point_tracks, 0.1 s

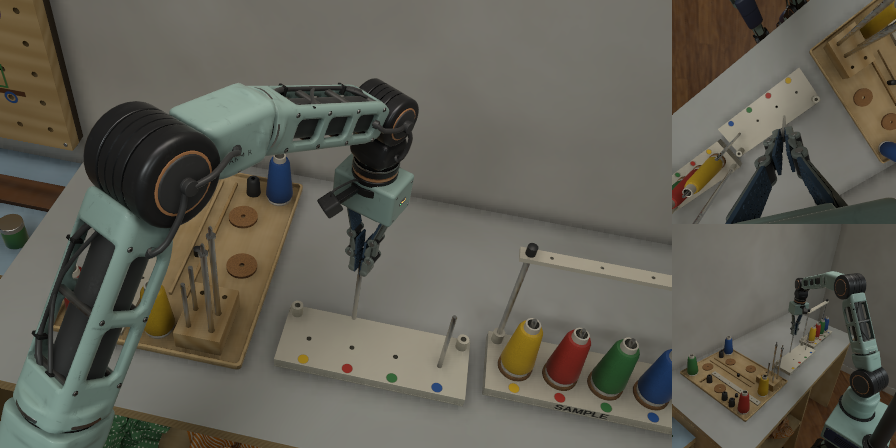R 40 56 1084, -7 70 71, -84 -43 34, 6. Base. Camera 1028, 6 -69 -72
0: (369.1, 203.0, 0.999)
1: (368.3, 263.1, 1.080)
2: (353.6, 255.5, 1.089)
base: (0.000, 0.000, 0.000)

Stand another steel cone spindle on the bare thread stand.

0: (393.4, 215.4, 0.988)
1: (389.4, 274.3, 1.069)
2: (378.1, 268.4, 1.076)
